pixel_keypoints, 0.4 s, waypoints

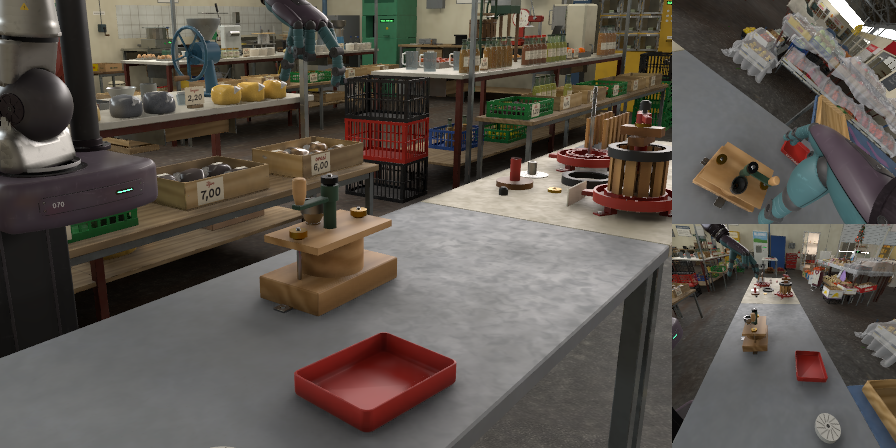R -41 -241 1126, 1 96 28, 77 17 -61, 96, tips 15 -12 123, 23 106 124, 6 106 125, -10 40 68, -22 39 62. Base. Camera 446, -1 -96 -28

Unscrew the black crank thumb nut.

R475157497461270496492274497t500518501i501481501m500483500r500500499l501501498 B499500500
